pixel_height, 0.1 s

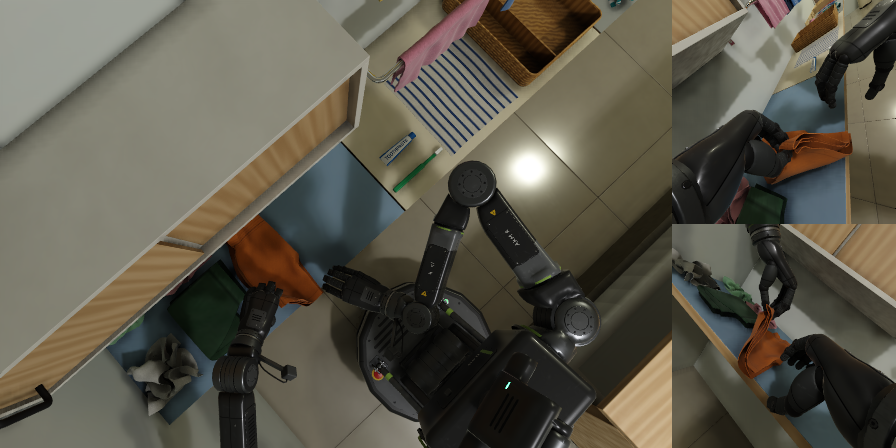R 13 1103 -28, -44 88 18, -82 -47 33, 60, tips 14 9 125, 21 84 125, 4 84 125, -13 85 122, -28 86 110. L -143 1063 -50, 6 97 23, -25 24 -94, 0, tips 17 -46 121, 22 -60 126, 4 -58 125, -13 -53 121, -28 -54 110. Base. Camera 1179, 0 99 12, 100 0 0

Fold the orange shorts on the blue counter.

R339289071500497500499t500500500i500500500m500499500r500500500l500499500 L274300112t502479489i499519493m501508496r500500501 B500500500
